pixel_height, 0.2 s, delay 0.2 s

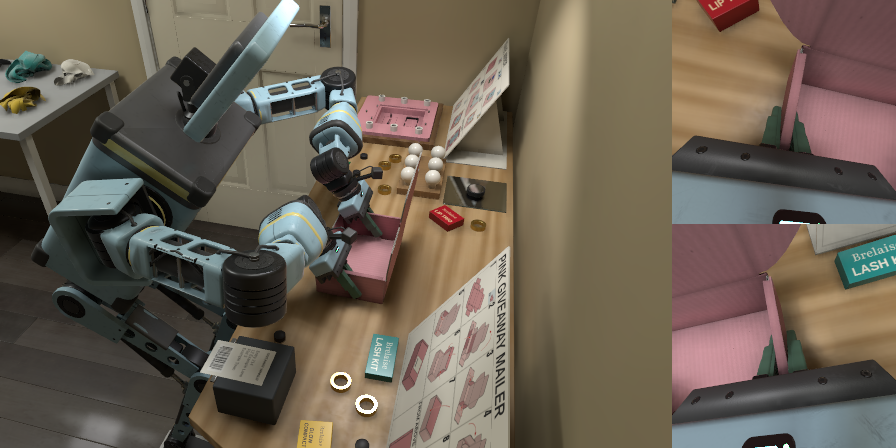R 44 818 866, 57 80 -19, -28 -3 -96, 10. L 104 819 1083, 57 81 -13, -27 3 -96, 10. Base. Camera 844, 0 59 80, 100 0 0

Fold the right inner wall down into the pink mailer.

R356294009498499500515 L377234007502499497496 B500500500
